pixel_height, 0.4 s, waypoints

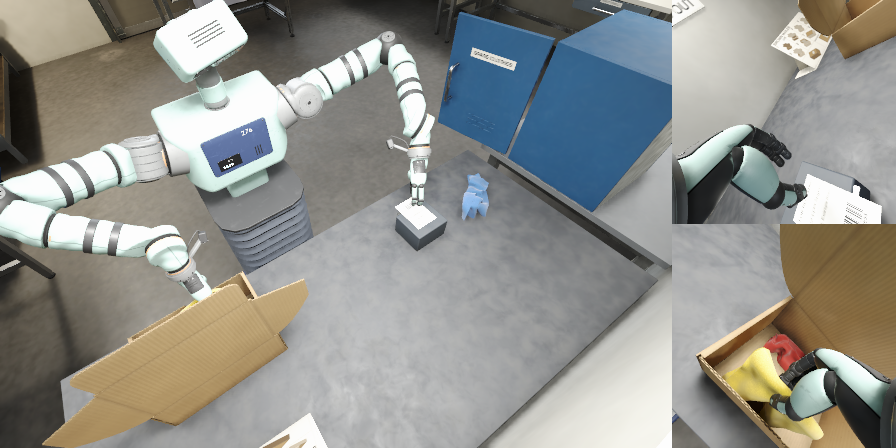R -388 771 380, -20 94 27, 54 34 -77, 2, tips 13 33 103, 18 47 104, 3 48 105. L 174 751 663, 0 100 -9, -3 9 100, 35, tips 13 -16 104, 18 -63 106, 3 -63 106. Base. Camera 925, -6 79 61, 100 7 0

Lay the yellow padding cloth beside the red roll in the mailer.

R208294147500500500498t500505499i500496498m500499499 L413196174500500500499t500500500i500500500m500500500 B500500500
